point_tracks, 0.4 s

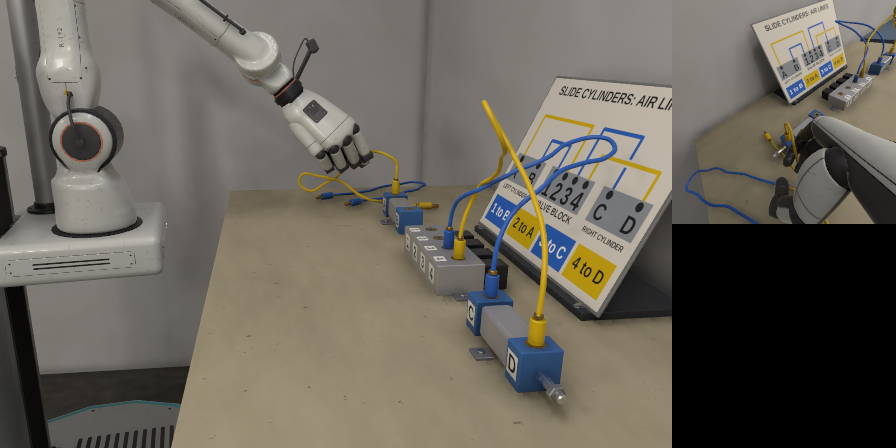R 33 -141 1273, 32 53 79, 66 47 -58, 9, tips 24 45 155, 25 89 156, 9 62 105, -14 57 94, -31 56 85. Base. Camera 332, 0 -96 -28
0: (332.4, 122.1, 1.179)
1: (345.6, 156.0, 1.281)
2: (354.6, 161.4, 1.264)
3: (0.024, 0.045, 0.155)
4: (0.025, 0.089, 0.156)
5: (0.009, 0.062, 0.105)
6: (-0.014, 0.057, 0.094)
7: (-0.031, 0.056, 0.085)
base: (0.000, 0.000, 0.000)

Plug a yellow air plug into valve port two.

0: (342.3, 119.4, 1.182)
1: (358.5, 146.9, 1.289)
2: (368.0, 151.9, 1.273)
5: (0.008, 0.062, 0.105)
7: (-0.030, 0.056, 0.085)
